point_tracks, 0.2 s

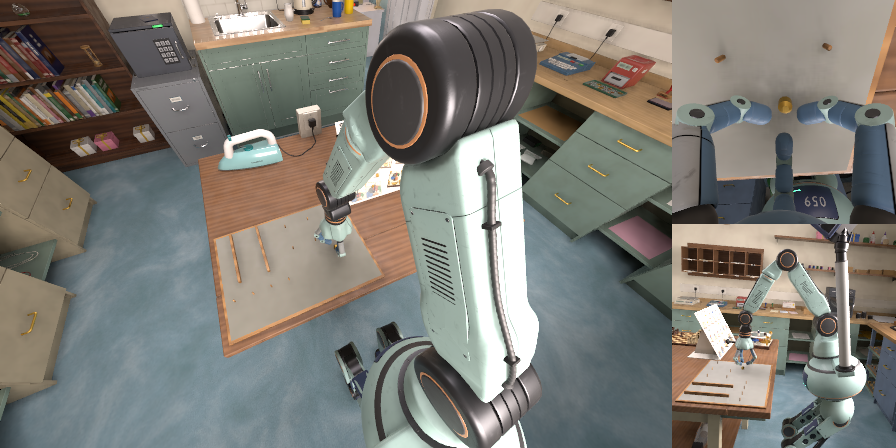R -1 67 735, 0 57 82, 98 17 -12, 28, tips 0 -22 133, 19 11 133, -19 11 133. Base. Head -24 55. Camera 679, 0 -57 -82
0: (334.7, 222.3, 0.637)
1: (327.8, 242.0, 0.738)
2: (342.0, 244.6, 0.733)
3: (0.000, -0.022, 0.133)
4: (0.019, 0.011, 0.133)
5: (-0.019, 0.011, 0.133)
base: (0.000, 0.000, 0.000)
head: (-0.420, 0.960)

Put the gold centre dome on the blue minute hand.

0: (334.7, 223.5, 0.646)
1: (329.4, 243.1, 0.747)
2: (340.3, 245.1, 0.743)
3: (0.000, -0.016, 0.133)
4: (0.015, 0.008, 0.133)
5: (-0.015, 0.008, 0.133)
head: (-0.418, 0.958)
